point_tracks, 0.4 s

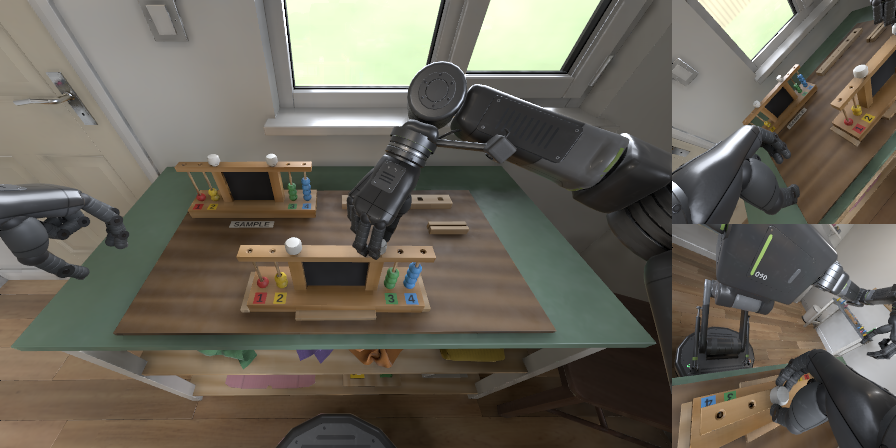R 72 32 401, 0 69 72, -67 54 -51, 24, tips 15 27 124, 24 66 125, 7 66 126, -10 40 66, -21 39 60. L -328 41 329, 0 70 72, -26 69 -67, 37, tips 15 -20 124, 24 -72 125, 6 -73 125, -10 -40 66, -22 -39 59. Base. Head 0 37. Camera 491, 0 -69 -72
0: (389.8, 184.3, 0.315)
1: (385.3, 234.8, 0.413)
2: (370.1, 249.9, 0.390)
3: (0.015, 0.027, 0.124)
4: (0.024, 0.066, 0.125)
5: (0.007, 0.066, 0.126)
6: (-0.010, 0.040, 0.066)
7: (-0.021, 0.039, 0.060)
10: (11.6, 181.4, 0.243)
11: (75.4, 270.3, 0.310)
12: (114.3, 237.7, 0.349)
13: (0.015, -0.020, 0.124)
14: (0.024, -0.072, 0.125)
15: (0.006, -0.073, 0.125)
16: (-0.010, -0.040, 0.066)
17: (-0.022, -0.039, 0.059)
base: (0.000, 0.000, 0.000)
head: (-0.001, 0.647)

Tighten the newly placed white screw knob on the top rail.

0: (389.7, 183.8, 0.316)
1: (385.8, 240.4, 0.404)
2: (370.7, 243.4, 0.400)
3: (0.016, 0.038, 0.122)
4: (0.023, 0.061, 0.124)
5: (0.006, 0.059, 0.123)
6: (-0.010, 0.040, 0.063)
7: (-0.021, 0.039, 0.057)
10: (11.9, 181.3, 0.243)
11: (75.6, 270.3, 0.310)
12: (114.6, 237.5, 0.349)
15: (0.006, -0.074, 0.125)
17: (-0.022, -0.040, 0.059)
